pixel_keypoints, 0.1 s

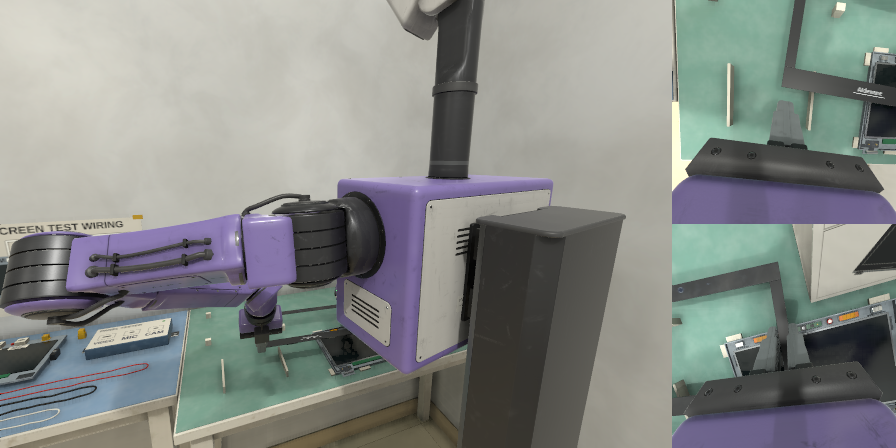R 36 286 979, -13 81 57, 96 -5 28, 15. L -187 304 767, -13 80 58, 96 -5 28, 0. Base. Camera 538, 1 -98 -21

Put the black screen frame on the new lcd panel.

R536601464524641468532639466 L448620558451662555441665552 B500500500
